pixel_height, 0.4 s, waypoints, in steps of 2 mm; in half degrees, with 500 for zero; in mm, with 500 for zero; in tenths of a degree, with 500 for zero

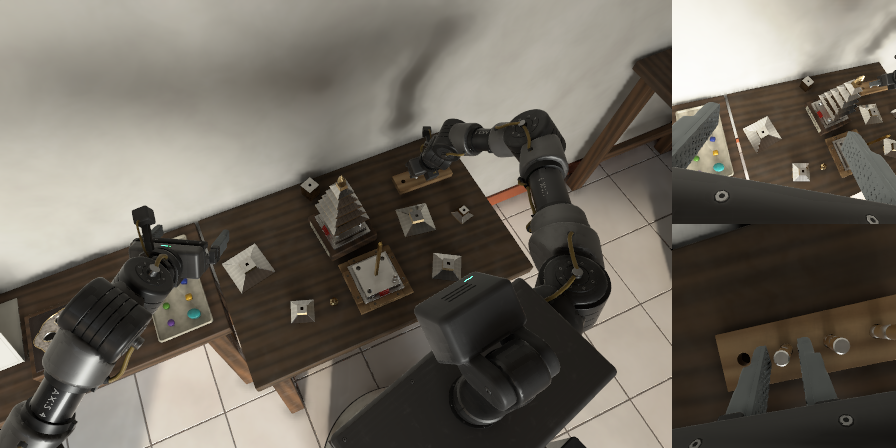R 229 1262 858, -13 93 34, 93 0 36, 25. L -269 779 400, 7 65 76, 100 0 -9, 110. Base. Camera 2095, -1 88 47, 100 2 0

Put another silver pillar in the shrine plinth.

R417171417500500500475 L190234658 B500500500
